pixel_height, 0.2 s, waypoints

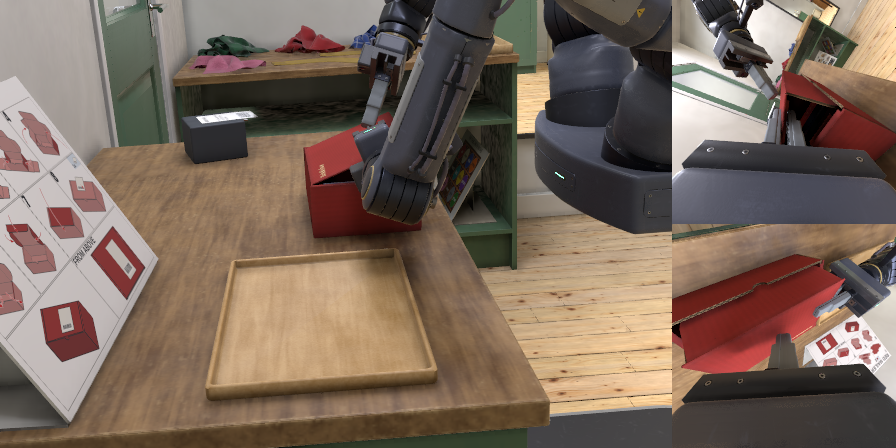R 35 268 1302, -36 78 -52, 2 -55 -84, 0. L 41 295 1211, -6 2 100, 34 94 0, 7. Base. Camera 407, -2 31 95, 100 6 0

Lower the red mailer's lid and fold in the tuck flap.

R369119139499501501500 L376150111501500500513 B500501500
